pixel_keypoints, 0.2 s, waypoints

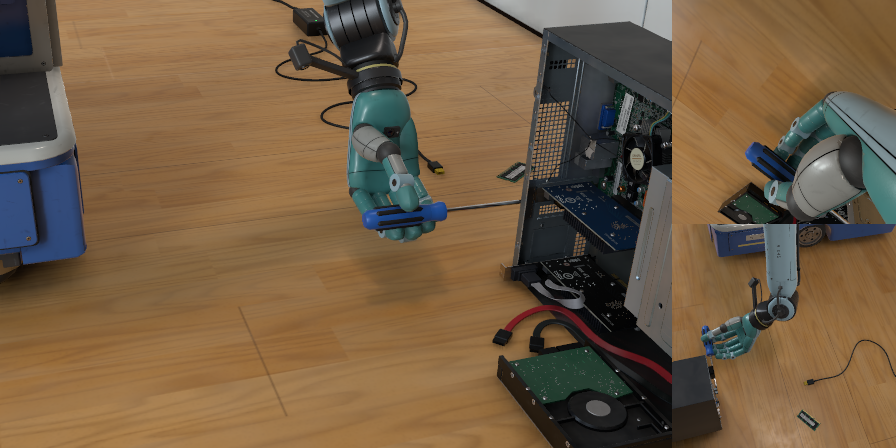R 74 -12 1041, 35 60 -72, -16 79 59, 18, tips 18 38 148, 25 75 149, 4 74 149, -14 71 145, -33 71 130. Camera 573, 3 -88 -47

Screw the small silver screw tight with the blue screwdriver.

R527392499569469504565494495t500513496i500493498m500495498r500499500l500500500
